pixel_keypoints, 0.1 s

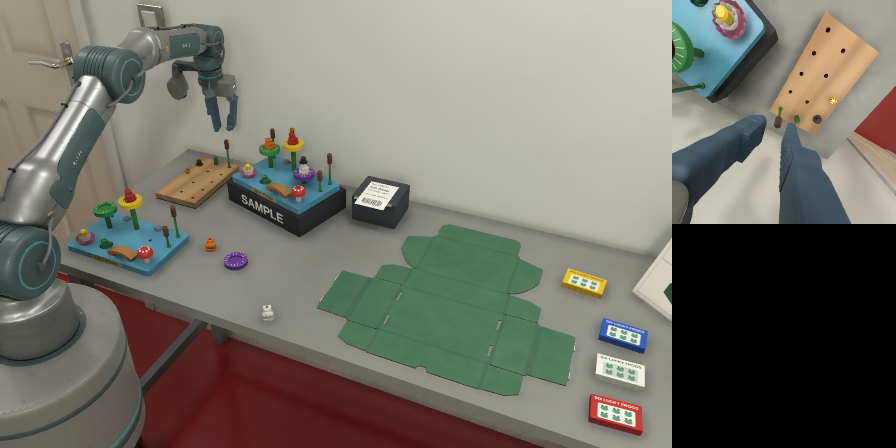R -323 -273 1683, 2 76 65, -98 -11 16, 24. Base. Camera 901, -1 -82 -57

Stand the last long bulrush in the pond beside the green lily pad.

R381291505395350506380348506 B500500500
